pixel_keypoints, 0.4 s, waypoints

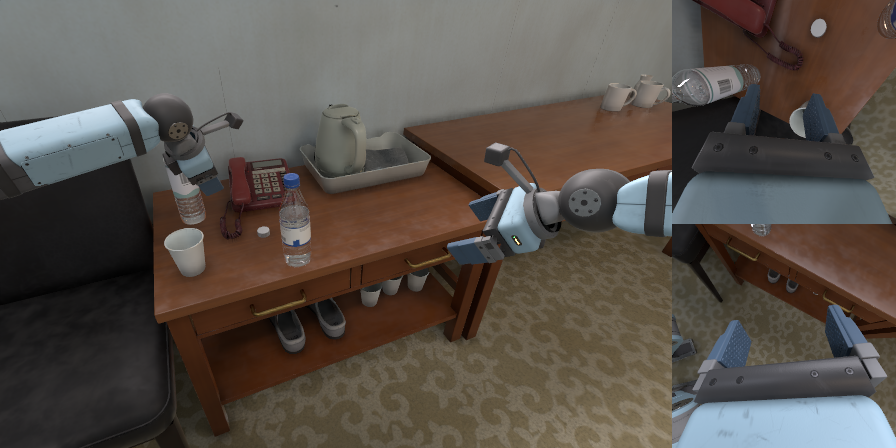R 216 10 573, -57 22 79, 53 -64 56, 94. L -267 -99 747, 5 44 90, 47 78 -41, 55. Camera 1114, 0 -81 -58

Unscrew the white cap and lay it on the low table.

R711480501 L344365477376445479364405481
